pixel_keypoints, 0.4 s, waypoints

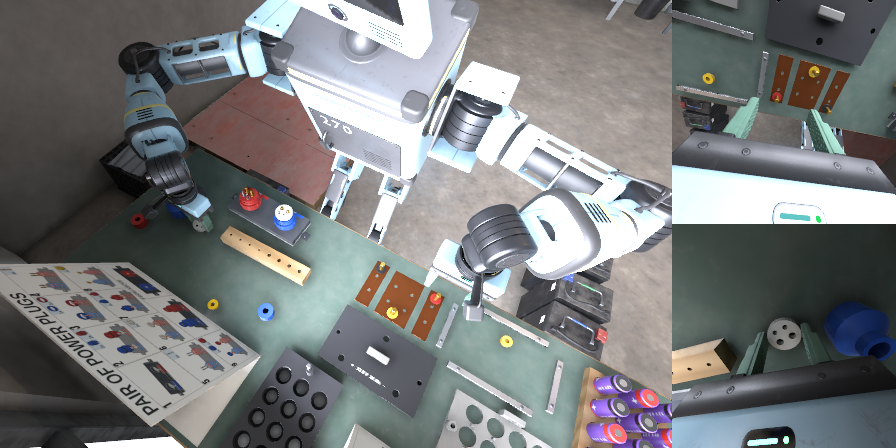R -367 -5 864, -3 53 85, -85 -45 26, 47. L 218 127 614, -4 52 85, -86 -45 24, 68. Base. Camera 754, 3 -53 -85

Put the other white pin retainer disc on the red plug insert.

R346449483371498487356484484 L636558500 B500500500
